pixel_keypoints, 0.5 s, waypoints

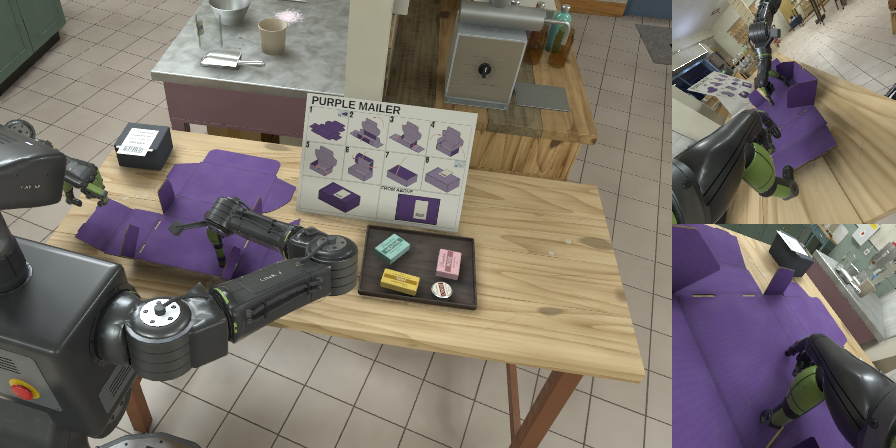R -284 52 1412, -5 70 71, -32 -68 66, 65, tips 17 -9 122, 16 98 126, 6 44 74, -10 40 66, -22 39 59. L -588 -41 1413, 18 74 65, -96 -2 28, 30, tips 15 -16 107, 16 -78 108, 6 -43 74, -10 -40 66, -21 -39 60. Base. Camera 1051, 5 -71 -70

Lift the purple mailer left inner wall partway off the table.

R377484506385554505380521503t501501500i502495501m500500500r500500500l500500500 L228431524249489520262487519t500500500i500500500m500500500r500500500l501500499 B500500500
